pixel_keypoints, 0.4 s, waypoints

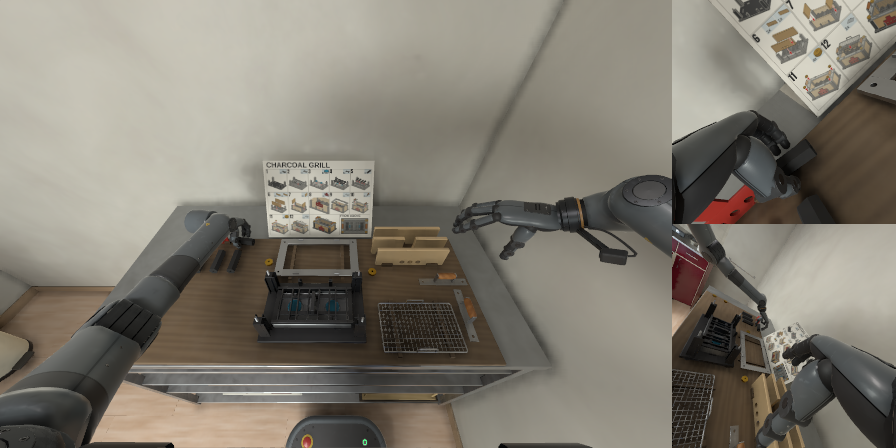R 334 37 514, -26 57 78, -82 -55 13, 96, tips 17 -13 122, 29 106 123, 6 107 125, -18 107 121. L -365 60 873, -1 71 71, -16 70 -70, 42, tips 17 -17 124, 26 -76 125, 6 -76 124, -13 -41 67. Base. Head 0 45. Camera 693, 0 -71 -71

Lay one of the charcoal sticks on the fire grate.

R692474500t500500500 L396488501403529506409515496t500493500i500506500m500506500r500500500 B500500500 E500501
